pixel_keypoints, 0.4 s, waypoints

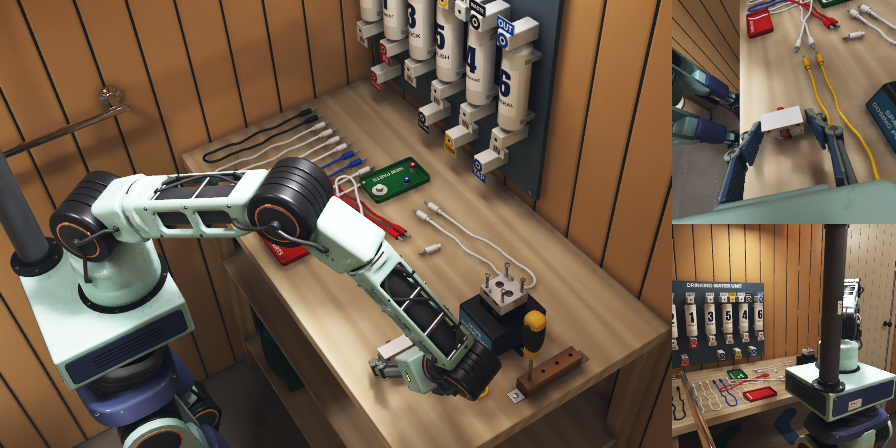R 108 229 1388, -29 9 95, 86 -42 30, 74. Base. Camera 2037, -9 -71 -70

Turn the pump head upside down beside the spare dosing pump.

R587701500550702506570685495 B500500500
